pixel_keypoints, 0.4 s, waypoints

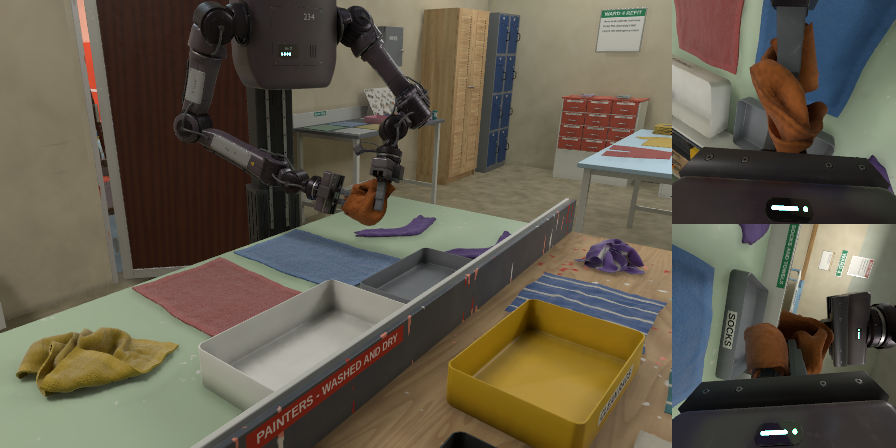R 66 -57 1379, 88 30 -37, 28 -95 -12, 12. L 117 -46 1354, -17 99 -2, 42 9 90, 8. Base. Camera 562, 0 -95 -31

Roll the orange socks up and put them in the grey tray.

R484449501520474498524459505 L550402498544469495541467501
